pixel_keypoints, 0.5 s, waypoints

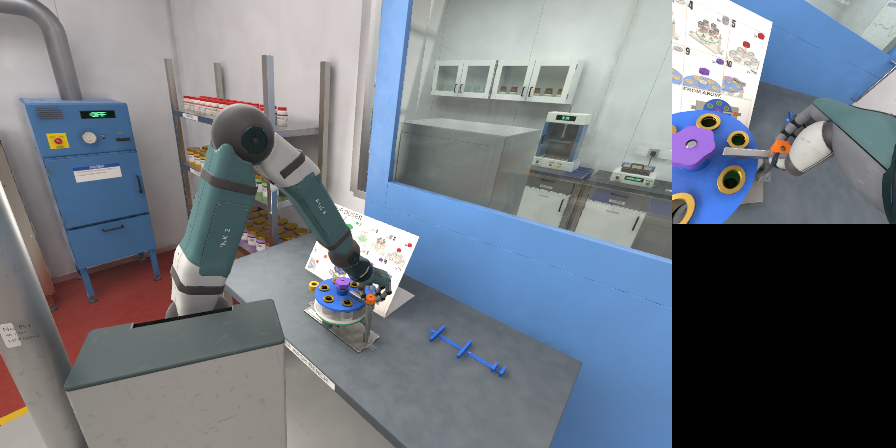R 99 208 924, -12 77 62, 96 -7 28, 20, tips 14 28 124, 19 62 125, 4 65 124. Base. Camera 729, 5 -91 -40

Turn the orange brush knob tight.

R542564495526608495541606497t500495500i500506500m500505500 B500500500
